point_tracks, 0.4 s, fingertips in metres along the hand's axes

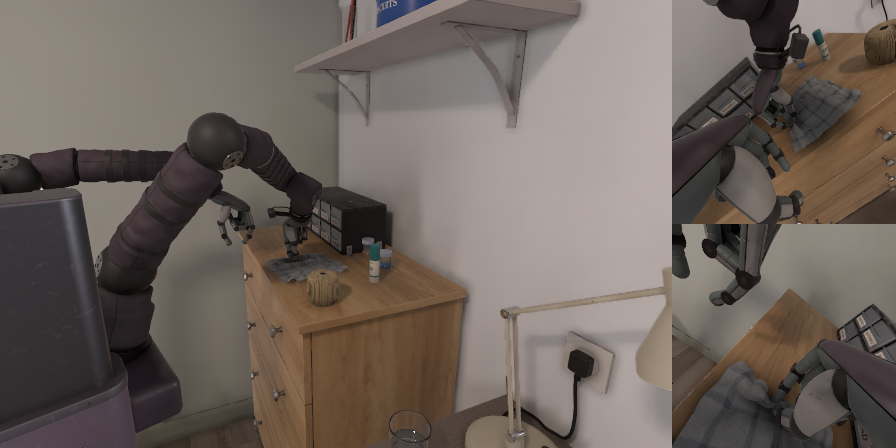R -133 101 1143, 1 97 26, -36 -24 90, 0, tips 10 37 139, 18 47 141, 7 37 68, -9 35 60, -23 35 54. L -290 48 1094, 0 97 26, -93 10 -36, 14, tips 15 -21 139, 15 -64 141, 7 -35 80, -9 -33 70, -22 -31 62. Camera 410, 0 -97 -26
0: (289.9, 218.0, 1.112)
1: (292.2, 257.2, 1.134)
2: (290.5, 255.1, 1.152)
3 thumb: (0.010, 0.037, 0.139)
4 index: (0.018, 0.047, 0.141)
5 middle: (0.007, 0.037, 0.068)
6 ring: (-0.009, 0.035, 0.060)
7 little: (-0.023, 0.035, 0.054)
10: (232.9, 199.0, 1.063)
11: (229.9, 240.0, 1.088)
12: (241.7, 238.7, 1.101)
13 thumb: (0.015, -0.021, 0.139)
14 index: (0.015, -0.064, 0.141)
15 middle: (0.007, -0.035, 0.080)
16 ring: (-0.009, -0.033, 0.070)
17 little: (-0.022, -0.031, 0.062)

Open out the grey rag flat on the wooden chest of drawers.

0: (289.9, 218.1, 1.112)
1: (292.9, 258.1, 1.127)
2: (289.9, 254.3, 1.159)
3 thumb: (0.016, 0.020, 0.140)
4 index: (0.015, 0.064, 0.140)
5 middle: (0.006, 0.035, 0.080)
6 ring: (-0.009, 0.032, 0.070)
7 little: (-0.022, 0.032, 0.062)
10: (232.9, 199.0, 1.063)
11: (229.9, 240.0, 1.088)
12: (241.7, 238.7, 1.100)
13 thumb: (0.014, -0.020, 0.140)
